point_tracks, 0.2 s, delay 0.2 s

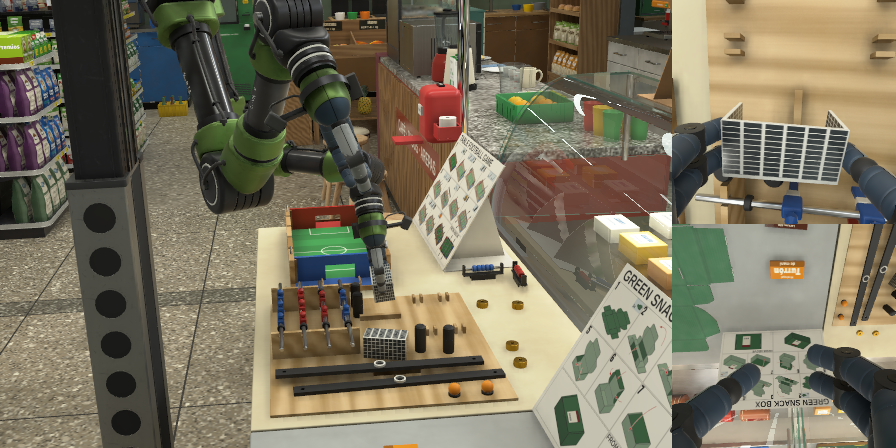R 31 -61 1098, 38 86 33, -15 -30 94, 36, tips 0 -27 145, 12 26 147, -12 26 147. L 95 113 1780, 16 89 42, 2 42 -91, 78, tips 0 47 145, 12 -48 147, -12 -48 146. Base. Camera 1559, -4 -95 -31
0: (324.0, 94.8, 1.058)
1: (362.3, 182.8, 1.072)
2: (355.0, 172.4, 1.124)
3: (0.000, -0.027, 0.145)
4: (0.012, 0.026, 0.147)
5: (-0.012, 0.026, 0.147)
10: (371.1, 225.6, 1.730)
11: (380.9, 286.5, 1.735)
12: (377.7, 264.8, 1.825)
13: (0.000, 0.047, 0.145)
14: (0.012, -0.048, 0.147)
15: (-0.012, -0.048, 0.146)
base: (0.000, 0.000, 0.000)

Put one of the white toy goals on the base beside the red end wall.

0: (324.2, 94.9, 1.058)
1: (362.4, 182.9, 1.072)
2: (355.2, 172.5, 1.124)
10: (363.3, 211.9, 1.769)
11: (375.7, 268.3, 1.791)
12: (377.4, 247.3, 1.862)
13: (0.000, 0.028, 0.144)
14: (0.012, -0.033, 0.146)
15: (-0.012, -0.031, 0.145)
